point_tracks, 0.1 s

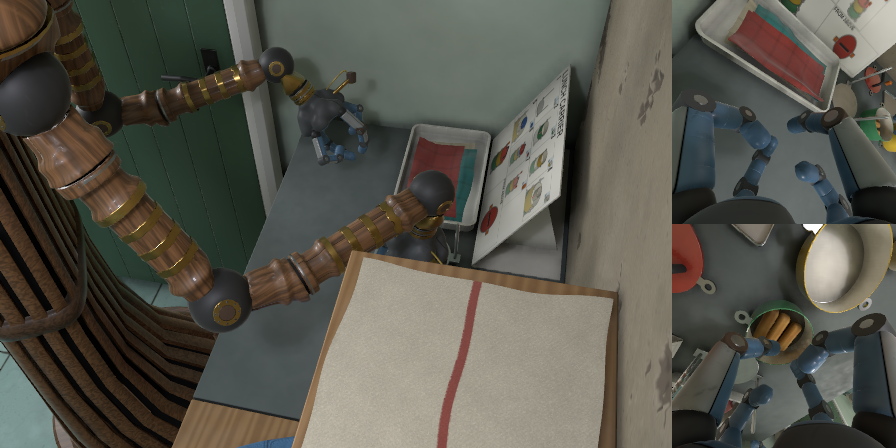R 140 118 1554, -11 61 78, -95 -29 10, 28, tips 0 -21 175, 34 0 132, 0 28 181, -34 0 132. L 51 -176 1811, 66 66 35, 60 -19 -77, 27, tips 0 20 172, 34 0 132, 0 -27 179, -34 0 132. Base. Camera 2155, -6 -66 -75
0: (413.4, 245.7, 1.461)
1: (413.5, 283.4, 1.552)
2: (391.1, 276.3, 1.557)
3: (0.000, -0.021, 0.175)
4: (0.034, 0.000, 0.132)
5: (0.000, 0.028, 0.181)
6: (-0.034, 0.000, 0.132)
10: (322.8, 114.8, 1.768)
11: (362.2, 147.5, 1.792)
12: (350.0, 152.7, 1.829)
13: (0.000, 0.020, 0.172)
14: (0.034, 0.000, 0.132)
15: (0.000, -0.027, 0.179)
16: (-0.034, 0.000, 0.132)
base: (0.000, 0.000, 0.000)

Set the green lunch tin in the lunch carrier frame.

0: (410.5, 245.0, 1.458)
1: (413.8, 283.6, 1.548)
2: (391.7, 274.9, 1.558)
10: (323.0, 114.8, 1.769)
11: (362.3, 147.5, 1.793)
12: (350.1, 152.8, 1.829)
13: (0.000, 0.020, 0.171)
15: (0.000, -0.027, 0.180)
16: (-0.035, 0.000, 0.132)
